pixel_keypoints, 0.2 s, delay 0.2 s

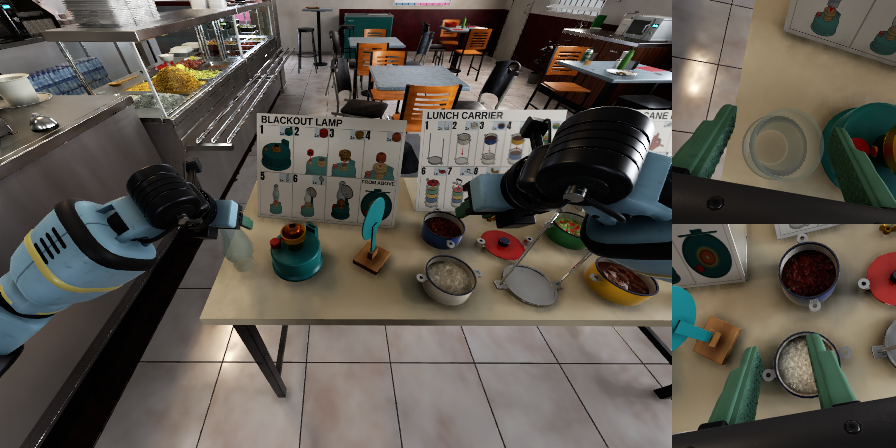R 247 -22 448, 0 20 98, 100 -1 0, 37. L -237 -1 564, 3 18 98, 100 4 -4, 74. Base. Head 0 43. Camera 1368, 0 -73 -69

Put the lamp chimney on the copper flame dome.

R685447500 L366482517414500514378498513 B500500500
